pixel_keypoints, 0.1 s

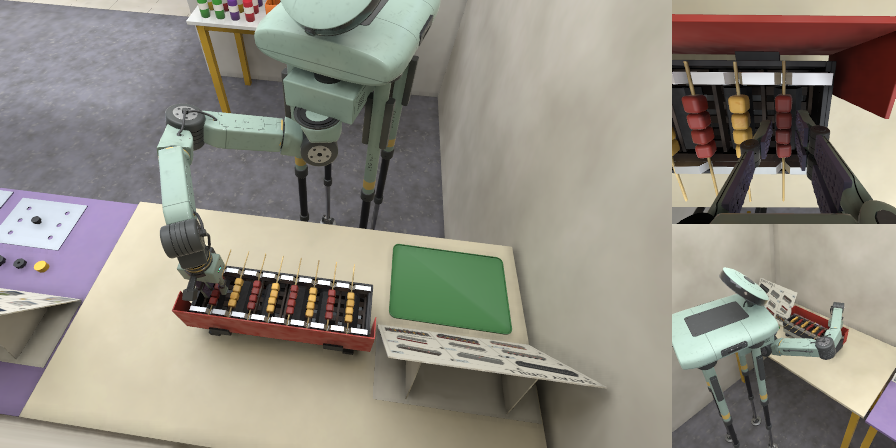R -312 166 905, -2 56 83, -99 -12 5, 29. Base. Camera 985, 2 -56 -83

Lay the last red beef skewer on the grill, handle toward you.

R366562500391596500369592500 B500500500
